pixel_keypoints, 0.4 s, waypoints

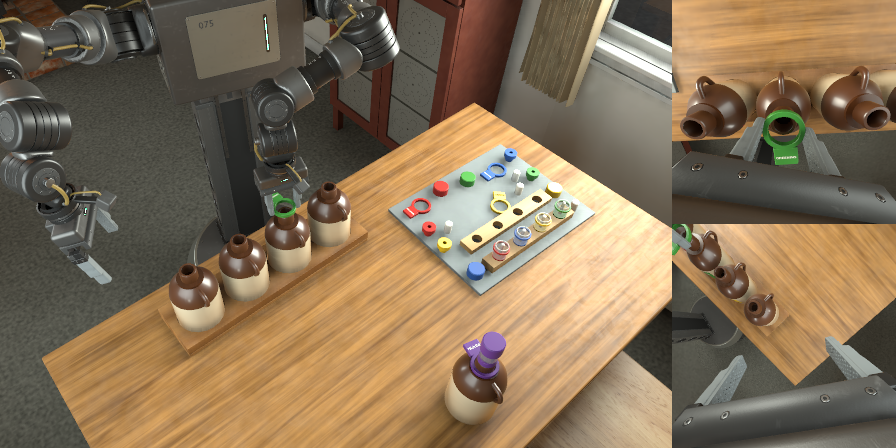R -420 49 1069, 25 60 76, 14 75 -64, 110. L -121 -43 1362, 0 65 76, -92 30 -25, 54. Base. Camera 1234, 0 -65 -76

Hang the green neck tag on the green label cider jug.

R232478500 L446420504436481505462469503
